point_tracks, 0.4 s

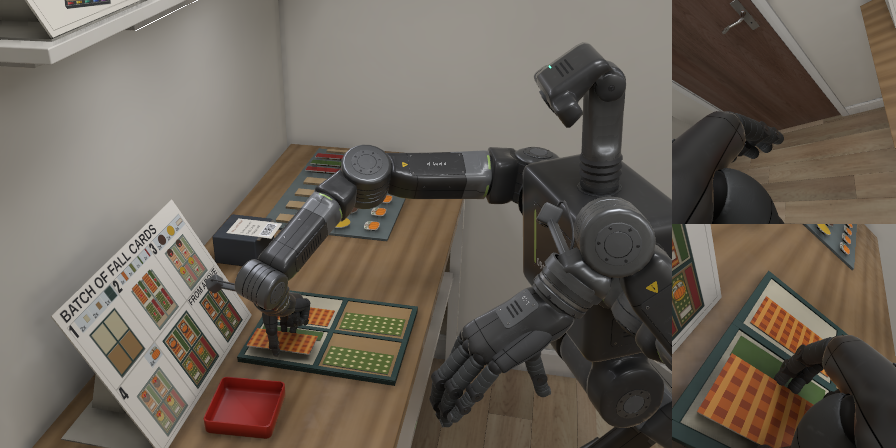R -106 225 1483, 3 88 48, 29 -46 84, 54, tips 15 12 124, 24 80 126, 6 82 125, -10 43 56, -22 41 51. L 172 187 830, 3 88 47, 99 -10 13, 96, tips 15 12 123, 21 -106 124, 4 -106 125, -13 -107 122, -28 -104 102. Base. Camera 1725, -3 -88 -47
0: (277.1, 286.3, 1.426)
1: (274.6, 348.8, 1.452)
2: (287.8, 326.7, 1.514)
3: (0.015, 0.012, 0.124)
4: (0.024, 0.080, 0.126)
5: (0.006, 0.082, 0.125)
6: (-0.010, 0.043, 0.056)
7: (-0.022, 0.041, 0.051)
10: (498.9, 302.5, 0.774)
11: (540.9, 386.3, 0.838)
12: (440.0, 400.5, 0.822)
13: (0.015, 0.012, 0.123)
14: (0.021, -0.106, 0.124)
15: (0.004, -0.106, 0.125)
16: (-0.013, -0.107, 0.122)
17: (-0.028, -0.104, 0.102)
base: (0.000, 0.000, 0.000)

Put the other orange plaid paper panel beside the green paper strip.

0: (277.9, 288.7, 1.428)
1: (274.3, 351.8, 1.452)
2: (288.7, 328.4, 1.518)
3: (0.016, 0.009, 0.124)
4: (0.024, 0.082, 0.125)
5: (0.006, 0.084, 0.125)
6: (-0.009, 0.042, 0.057)
7: (-0.021, 0.041, 0.052)
10: (499.4, 302.4, 0.774)
11: (541.5, 386.2, 0.838)
12: (440.5, 400.4, 0.822)
